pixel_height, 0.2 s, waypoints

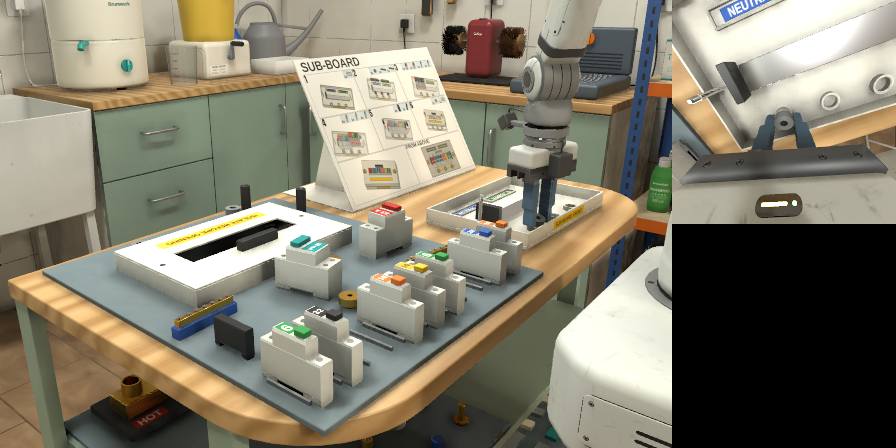R 329 341 986, 1 100 1, 84 -1 54, 26. Base. Camera 373, 0 34 94, 100 1 0

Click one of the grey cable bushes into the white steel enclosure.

R534225014500500500474 B500500500
